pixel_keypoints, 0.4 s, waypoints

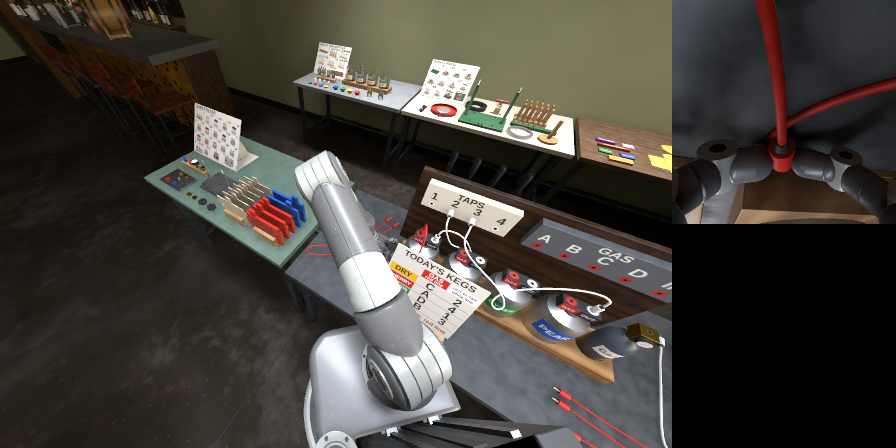R 228 172 1023, 48 65 59, 33 -76 56, 12, tips 0 -20 155, 30 124 157, 0 15 158, -30 109 169. Base. Camera 1668, 0 -64 -77

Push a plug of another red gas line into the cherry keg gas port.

R540525476550552479550547472t500509498i500487510m500488495r500494503 B500500500
